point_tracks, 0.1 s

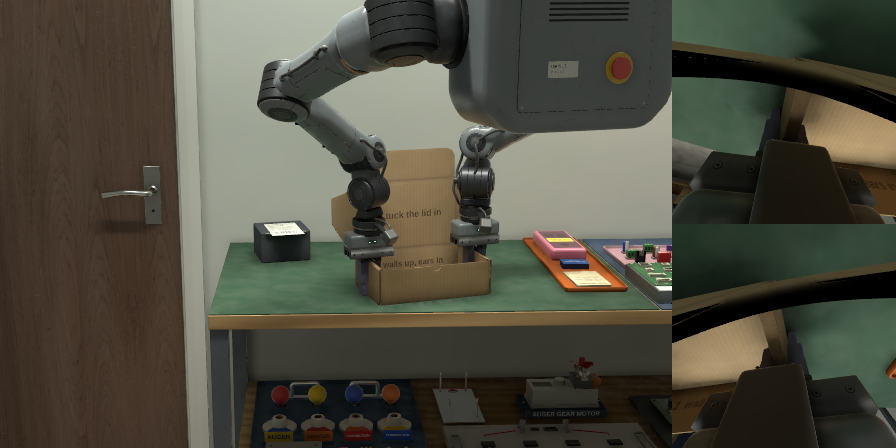R 299 111 2085, 0 97 23, 96 -7 28, 13. L 69 136 2019, 1 97 23, 96 -8 28, 13. Base. Camera 610, 0 -97 -23
0: (474.0, 220.4, 2.057)
1: (465.5, 274.8, 2.080)
2: (479.4, 273.4, 2.089)
10: (367.8, 232.2, 1.991)
11: (375.3, 286.7, 2.024)
12: (360.4, 288.2, 2.014)
base: (0.000, 0.000, 0.000)

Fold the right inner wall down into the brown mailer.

0: (473.8, 222.7, 2.058)
1: (466.1, 276.8, 2.082)
2: (477.7, 275.8, 2.090)
10: (367.8, 233.6, 1.991)
11: (373.4, 288.3, 2.023)
12: (362.0, 289.4, 2.015)
